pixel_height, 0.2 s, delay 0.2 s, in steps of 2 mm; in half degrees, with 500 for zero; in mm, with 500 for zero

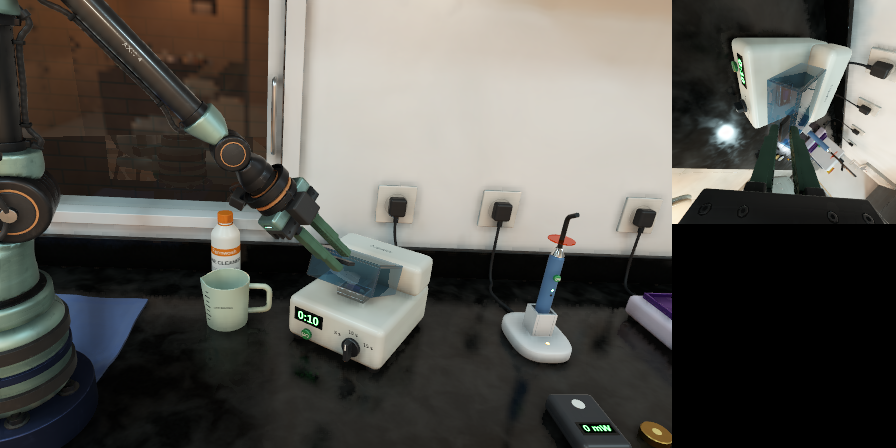R 26 305 630, 64 72 26, 42 -61 67, 16. Camera 1366, 3 37 93, 100 -7 0

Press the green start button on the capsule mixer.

R333278513502502496500
